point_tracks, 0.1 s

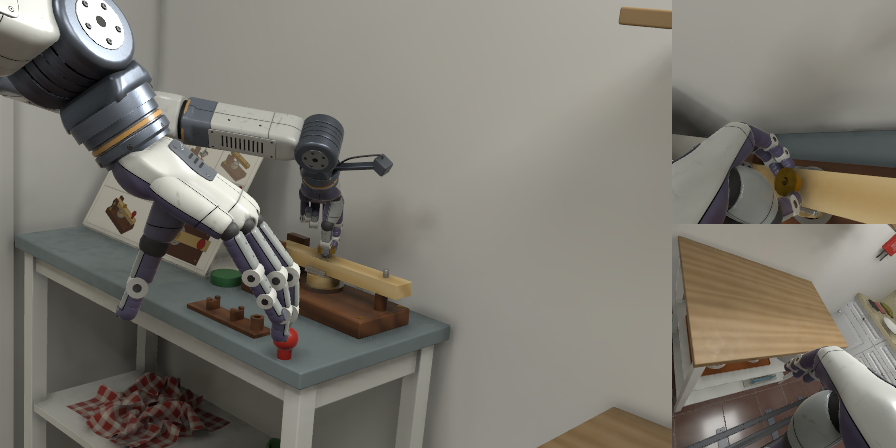R -102 68 717, -8 97 24, 100 8 3, 96, tips 15 -12 123, 21 106 124, 4 106 125, -13 107 122, -28 104 102. L -15 40 1597, -9 97 24, -12 23 -96, 23, tips 16 -29 124, 23 -67 125, 6 -68 124, -10 -40 61, -21 -40 55. Base. Camera 1409, 8 -97 -24
0: (211.7, 157.9, 0.688)
1: (128.6, 304.5, 0.716)
2: (278.4, 315.9, 0.719)
3: (0.015, -0.012, 0.123)
4: (0.021, 0.106, 0.124)
5: (0.004, 0.106, 0.125)
6: (-0.013, 0.107, 0.122)
7: (-0.028, 0.104, 0.102)
10: (332.2, 178.1, 1.567)
11: (324.4, 249.4, 1.576)
12: (327.7, 243.0, 1.618)
13: (0.016, -0.029, 0.124)
14: (0.023, -0.067, 0.125)
15: (0.006, -0.068, 0.124)
16: (-0.010, -0.040, 0.061)
17: (-0.021, -0.040, 0.055)
base: (0.000, 0.000, 0.000)

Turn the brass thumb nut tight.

0: (211.7, 157.7, 0.689)
1: (128.6, 304.3, 0.716)
2: (278.4, 315.7, 0.720)
10: (331.8, 178.0, 1.568)
11: (321.1, 247.5, 1.585)
12: (331.1, 244.8, 1.608)
13: (0.016, -0.044, 0.119)
14: (0.023, -0.060, 0.123)
15: (0.006, -0.060, 0.122)
16: (-0.010, -0.041, 0.058)
17: (-0.021, -0.040, 0.053)
